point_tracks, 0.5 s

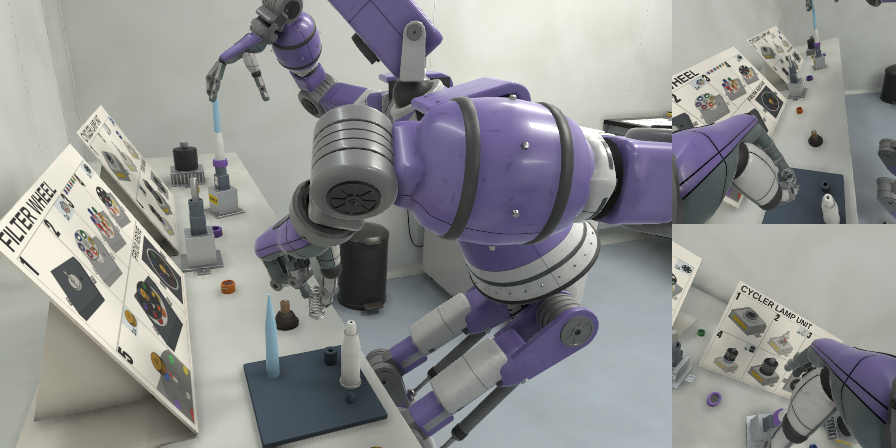R -219 -289 1093, 0 93 36, -100 3 -8, 96, tips 15 -12 123, 21 106 124, 4 106 125, -13 107 122. L -25 79 558, 18 81 55, 78 22 -58, 5, tips 16 -33 124, 15 -61 125, 7 -43 66, -10 -41 58. Base. Camera 423, 0 -93 -36
0: (234.3, 38.4, 1.050)
1: (263.9, 95.0, 1.098)
2: (212.0, 95.4, 1.088)
3: (0.015, -0.012, 0.123)
4: (0.021, 0.106, 0.124)
5: (0.004, 0.106, 0.125)
6: (-0.013, 0.107, 0.122)
10: (289.8, 204.8, 0.491)
11: (321.6, 294.8, 0.550)
12: (305.4, 288.3, 0.565)
13: (0.016, -0.033, 0.124)
14: (0.015, -0.061, 0.125)
15: (0.007, -0.043, 0.066)
16: (-0.010, -0.041, 0.058)
base: (0.000, 0.000, 0.000)

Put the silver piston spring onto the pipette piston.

0: (234.3, 38.5, 1.051)
1: (263.9, 95.0, 1.098)
2: (212.0, 95.4, 1.088)
10: (245.9, 145.3, 0.567)
11: (274.9, 228.3, 0.632)
12: (262.8, 225.5, 0.641)
13: (0.017, -0.042, 0.121)
14: (0.017, -0.051, 0.122)
15: (0.007, -0.044, 0.063)
16: (-0.010, -0.043, 0.056)
